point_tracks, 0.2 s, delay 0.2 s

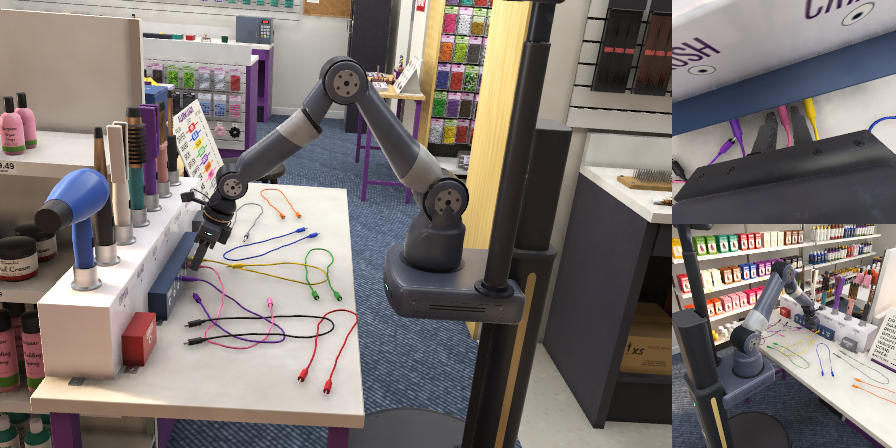R -333 92 1472, -43 85 31, -1 -35 94, 22. Base. Camera 661, 7 -94 -35
0: (214.1, 219.0, 1.435)
1: (193.6, 265.3, 1.453)
2: (197.2, 258.1, 1.492)
base: (0.000, 0.000, 0.000)

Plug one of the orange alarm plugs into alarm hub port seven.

0: (234.0, 201.8, 1.441)
1: (213.9, 248.6, 1.456)
2: (215.8, 241.8, 1.495)
